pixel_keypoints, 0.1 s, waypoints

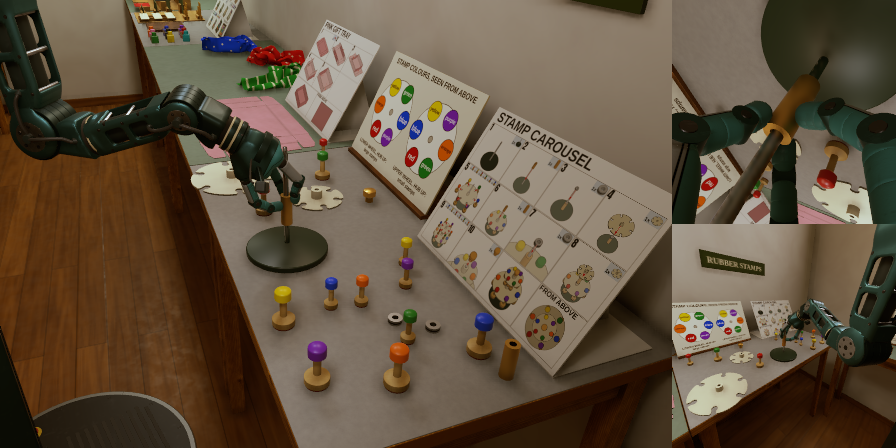R -96 -50 1045, 36 59 72, -90 2 44, 19, tips 0 -19 153, 16 9 151, -15 8 152. Base. Camera 1451, 2 -87 -49

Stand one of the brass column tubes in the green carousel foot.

R420430525455491526444491520t500504498i496497498m503498498 B500500500
